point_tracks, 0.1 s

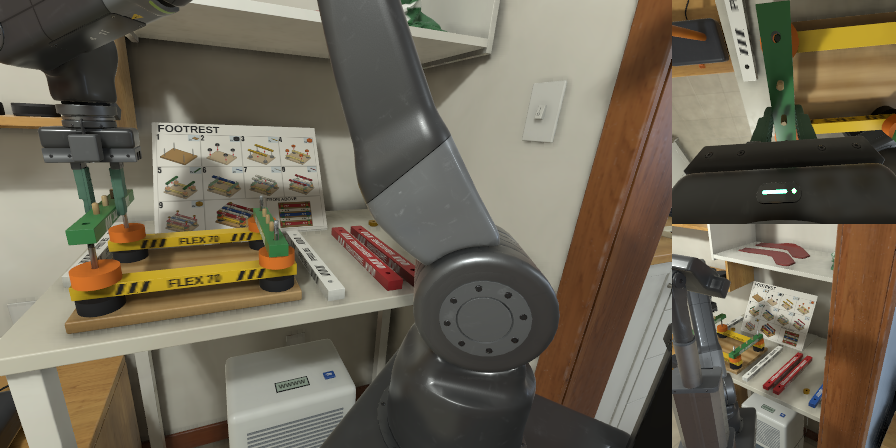R -359 -26 508, -4 95 32, 94 -7 34, 29. Base. Camera 286, 4 -95 -30
0: (91.4, 127.0, 0.470)
1: (87.6, 207.4, 0.500)
2: (124.5, 205.8, 0.516)
base: (0.000, 0.000, 0.000)

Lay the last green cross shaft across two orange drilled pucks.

0: (92.4, 132.5, 0.473)
1: (99.4, 211.6, 0.507)
2: (115.2, 210.8, 0.514)
